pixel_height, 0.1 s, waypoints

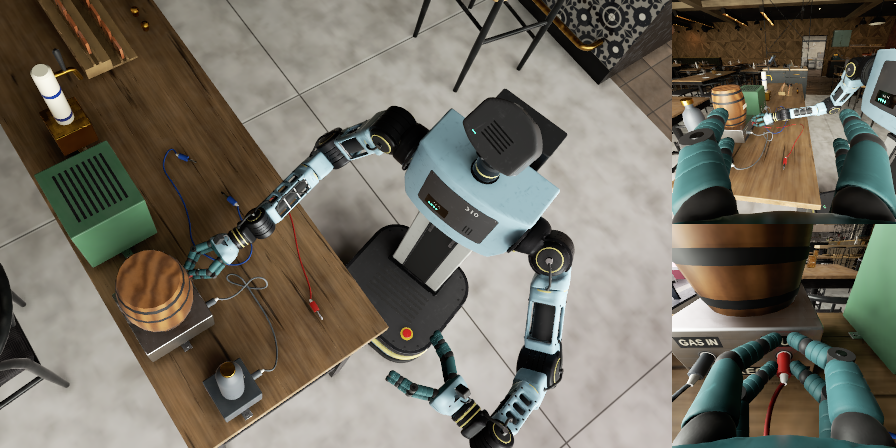R -203 1612 541, -79 27 -55, -57 0 82, 5, tips 18 -10 131, 19 11 131, -19 14 133, -19 -14 133. L 319 1278 250, -65 7 75, 76 2 66, 112, tips 19 66 131, 19 -66 131, -19 -66 131, -19 66 131. Base. Camera 1683, 11 91 39, 99 -12 0

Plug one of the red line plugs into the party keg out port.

R192268070500501499503t500498501i500502501m500489496r500510497 L414357406500500500500 B500499500
